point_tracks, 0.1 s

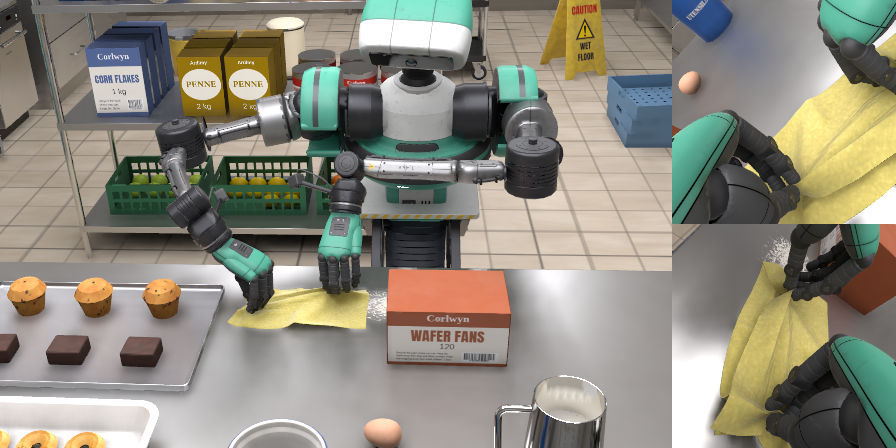R -149 143 1523, 3 88 48, 97 9 -23, 0, tips 15 39 125, 22 52 126, 3 49 126, -13 47 122, -28 49 109. L -5 114 1520, 4 87 49, 23 -48 85, 0, tips 15 -42 123, 21 -55 125, 4 -54 125, -12 -50 122, -27 -52 109. Camera 872, -4 -88 -48
0: (250.1, 243.8, 1.465)
1: (250.2, 298.5, 1.525)
2: (260.3, 299.7, 1.520)
3: (0.015, 0.039, 0.125)
4: (0.022, 0.052, 0.126)
5: (0.003, 0.049, 0.126)
6: (-0.013, 0.047, 0.122)
7: (-0.028, 0.049, 0.109)
10: (329.7, 228.2, 1.462)
11: (333.4, 281.2, 1.529)
12: (330.9, 287.0, 1.512)
13: (0.015, -0.042, 0.123)
14: (0.021, -0.055, 0.125)
15: (0.004, -0.054, 0.125)
16: (-0.012, -0.050, 0.122)
17: (-0.027, -0.052, 0.109)

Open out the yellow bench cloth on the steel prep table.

0: (250.2, 246.3, 1.467)
1: (250.1, 300.8, 1.527)
2: (260.5, 302.1, 1.523)
3: (0.016, 0.053, 0.120)
4: (0.021, 0.042, 0.123)
5: (0.004, 0.046, 0.124)
10: (329.7, 228.2, 1.462)
11: (333.4, 281.1, 1.529)
12: (330.9, 287.1, 1.511)
13: (0.016, -0.048, 0.121)
14: (0.021, -0.050, 0.124)
15: (0.004, -0.054, 0.124)
16: (-0.012, -0.051, 0.122)
17: (-0.028, -0.053, 0.109)
